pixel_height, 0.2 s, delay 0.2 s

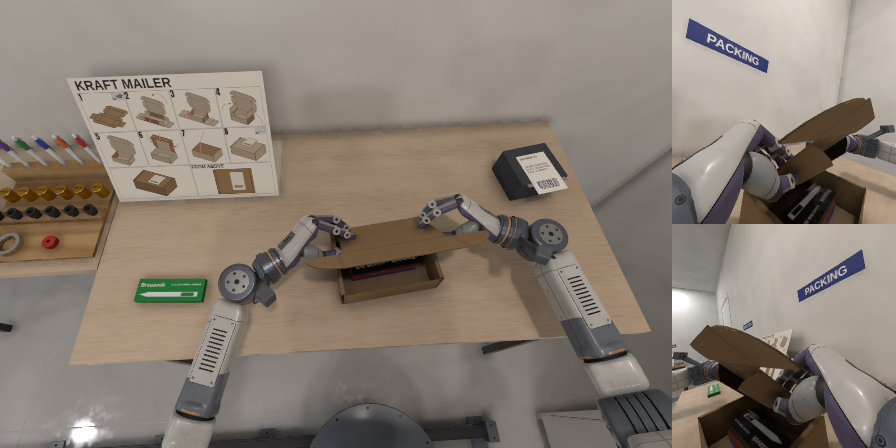R 173 593 305, -90 40 -15, -38 -59 72, 13, tips 14 28 124, 21 55 125, 4 56 124, -13 57 121, -28 54 110. L 13 598 280, 91 41 11, -16 58 -80, 14, tips 15 -27 124, 22 -56 127, 4 -56 126, -13 -56 122, -28 -55 109. Base. Camera 728, -1 88 47, 100 2 0

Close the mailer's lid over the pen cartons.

R427232127518475480570t501470500i500542500m500537501r500537500l501539498 L345245120513525525575t500530500i499456496m500460499r501464501l499462499 B500500500
